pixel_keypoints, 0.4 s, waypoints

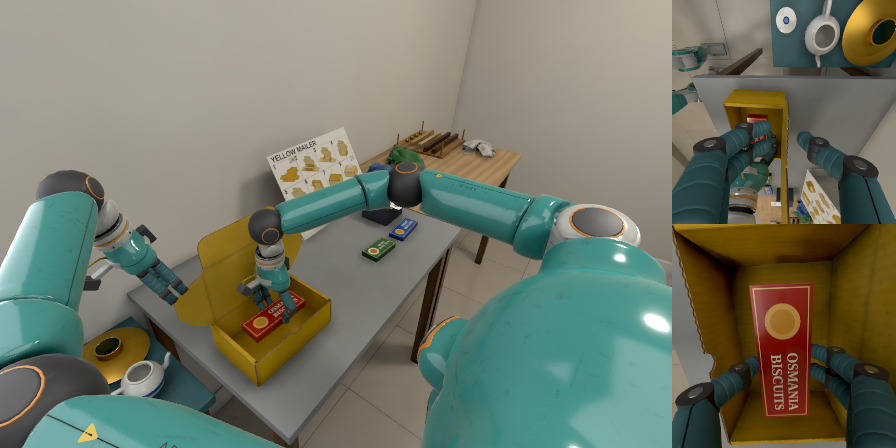R -140 203 796, -2 84 54, -77 -36 53, 49, tips 0 -33 145, 12 33 146, -12 33 146. L -309 117 631, 20 65 73, -77 -36 53, 27, tips 0 23 145, 12 -22 147, -12 -22 146. Base. Camera 679, 2 -84 -54

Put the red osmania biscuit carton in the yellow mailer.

R437596539449660541434643530t500520495i500483496m500483496 L291534499t500500500i500500500m500500500 B500500500
